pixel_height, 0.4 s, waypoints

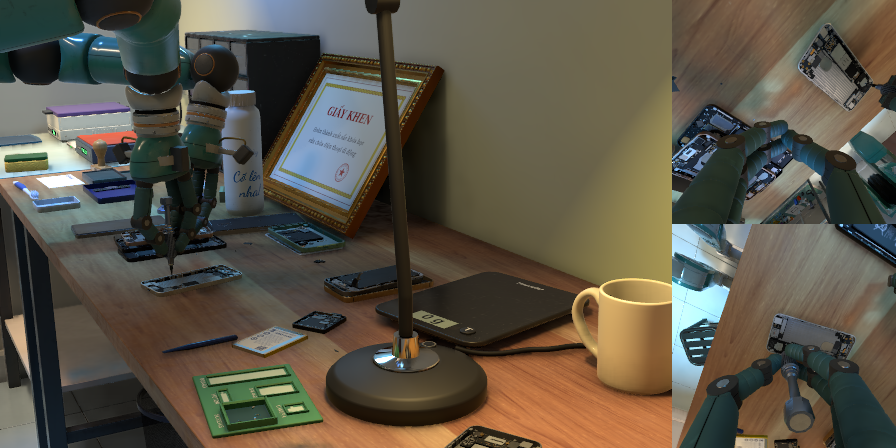R -235 324 1195, 1 100 0, 55 0 83, 4, tips 0 -9 145, 12 9 146, -12 13 146. L -231 335 1341, -20 95 -23, -33 -29 -90, 0, tips 0 6 145, 12 -4 146, -12 -3 146. Base. Camera 391, -1 25 97, 100 2 0

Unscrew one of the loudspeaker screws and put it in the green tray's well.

R167241067501598500496t500521490i500490496m500477490 L185223056t500498499i500502499m500502500 B500500500
